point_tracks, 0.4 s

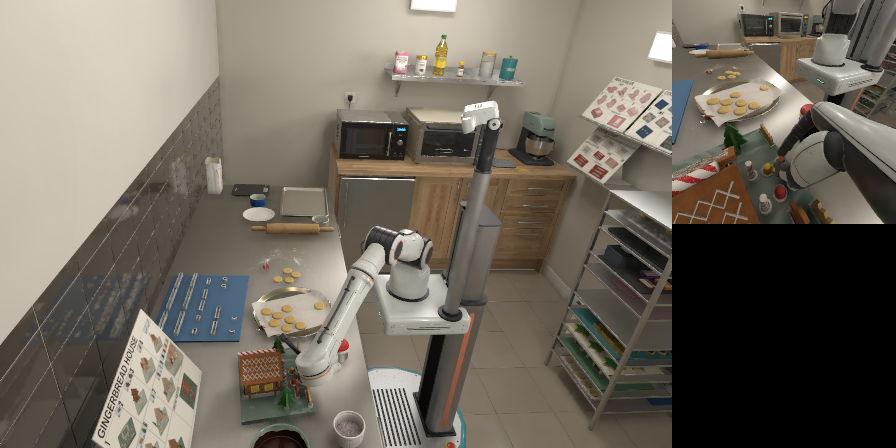R -108 456 1415, -47 58 67, 61 -34 72, 1, tips 20 49 177, 23 81 178, 9 63 96, -14 59 85, -30 57 77. Base. Camera 1100, 6 -89 -46
0: (317.8, 351.2, 1.335)
1: (299.0, 367.8, 1.407)
2: (303.4, 364.0, 1.423)
3: (0.020, 0.049, 0.177)
4: (0.023, 0.081, 0.178)
5: (0.009, 0.063, 0.096)
6: (-0.014, 0.059, 0.085)
7: (-0.030, 0.057, 0.077)
base: (0.000, 0.000, 0.000)

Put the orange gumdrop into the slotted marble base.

0: (317.6, 351.4, 1.336)
1: (298.3, 368.5, 1.406)
2: (303.7, 363.8, 1.425)
3: (0.020, 0.046, 0.177)
4: (0.022, 0.085, 0.178)
5: (0.009, 0.063, 0.097)
6: (-0.014, 0.059, 0.086)
7: (-0.031, 0.057, 0.078)
